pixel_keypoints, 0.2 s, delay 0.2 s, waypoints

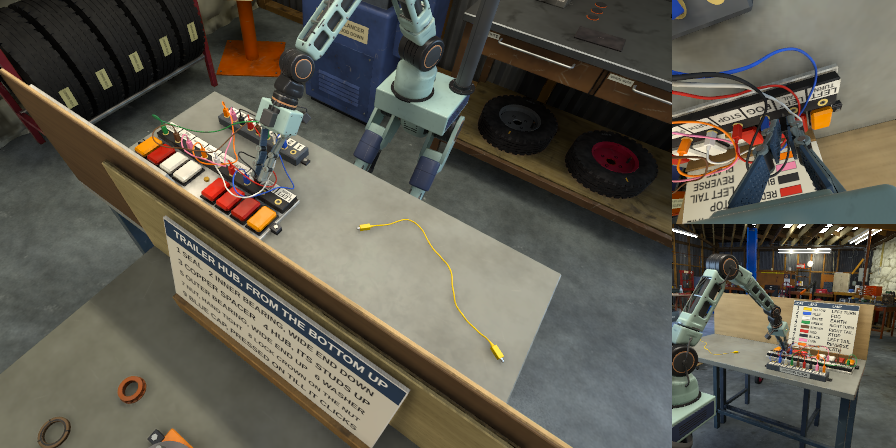R -198 -136 1029, -38 85 36, 80 50 -34, 12. Base. Camera 836, 3 -59 -81

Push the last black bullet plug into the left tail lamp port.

R444364492425423494430429497 B500500500
